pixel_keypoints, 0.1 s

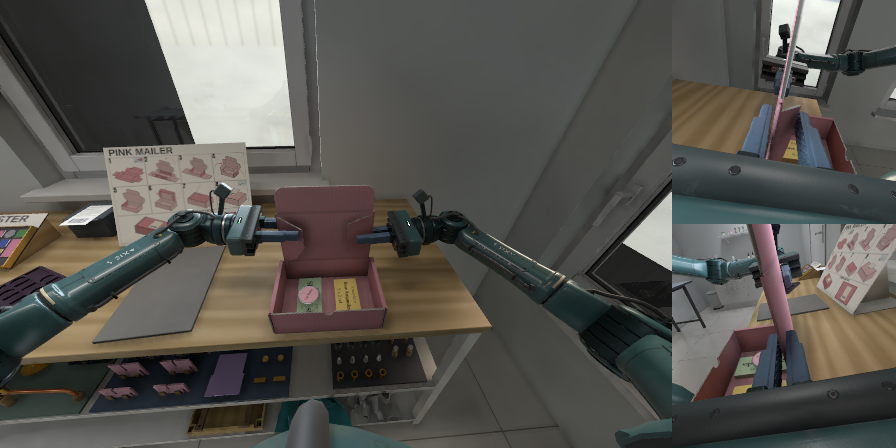R 58 29 516, -99 11 -1, -7 -63 77, 7. L -92 13 485, 99 2 13, 9 64 -76, 26. Base. Camera 1204, 0 -82 -58

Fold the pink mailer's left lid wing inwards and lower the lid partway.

R575509499524522504523514494 L401505506458512527458502485 B500500500
